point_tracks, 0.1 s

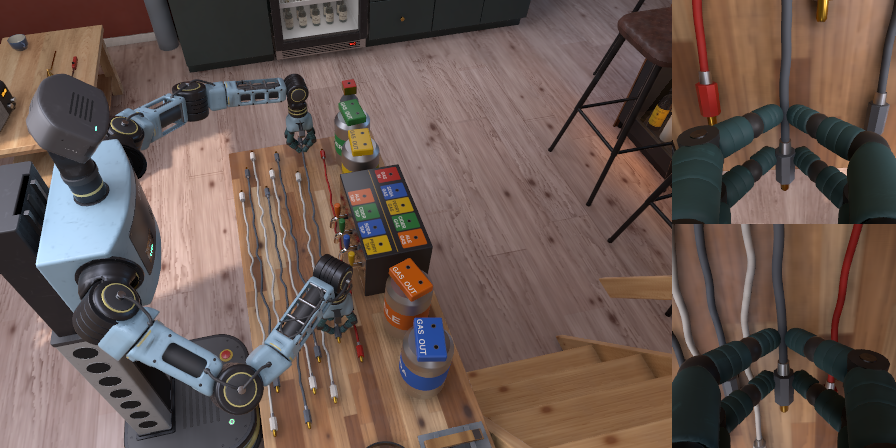R 0 245 1304, 3 63 78, 99 -15 8, 2, tips 19 -10 129, 19 8 129, -19 13 130, -19 -13 130. L -112 -257 1721, 3 64 76, -99 15 -9, 2, tips 19 9 129, 19 -8 129, -19 -12 130, -19 14 130. Base. Camera 1206, -3 -64 -77
0: (333.5, 296.6, 1.211)
1: (330.6, 322.5, 1.303)
2: (339.4, 321.0, 1.305)
3: (0.019, -0.010, 0.129)
4: (0.019, 0.008, 0.129)
5: (-0.019, 0.013, 0.130)
6: (-0.019, -0.013, 0.130)
10: (297.6, 115.1, 1.629)
11: (297.3, 144.9, 1.720)
12: (303.9, 144.0, 1.722)
13: (0.019, 0.009, 0.129)
14: (0.019, -0.008, 0.129)
15: (-0.019, -0.012, 0.130)
16: (-0.019, 0.014, 0.130)
base: (0.000, 0.000, 0.000)

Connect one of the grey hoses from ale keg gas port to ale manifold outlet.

0: (332.6, 292.7, 1.194)
1: (330.4, 318.3, 1.288)
2: (338.5, 317.1, 1.290)
3: (0.019, 0.012, 0.116)
4: (0.019, -0.025, 0.106)
5: (-0.019, -0.023, 0.106)
6: (-0.019, 0.023, 0.106)
10: (296.0, 110.0, 1.614)
11: (296.8, 140.7, 1.704)
12: (302.9, 139.8, 1.706)
13: (0.019, -0.015, 0.114)
14: (0.019, 0.027, 0.102)
15: (-0.019, 0.026, 0.102)
16: (-0.019, -0.026, 0.101)
